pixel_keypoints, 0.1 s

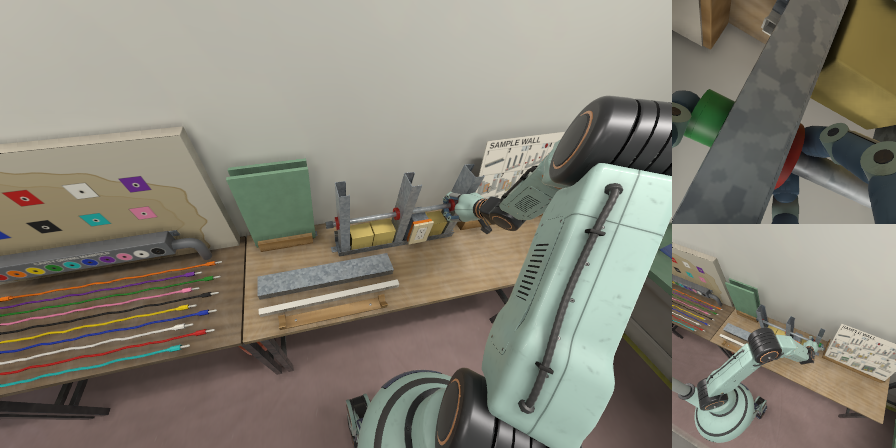R 403 -67 843, -16 -14 98, -98 16 -13, 49, tips 0 -64 147, 15 9 147, -13 9 146. Base. Head -12 50. Camera 759, 0 -64 -77

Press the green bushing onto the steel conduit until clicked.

R636474498618469497605473500t500504501i483498493m515498493 B500500500
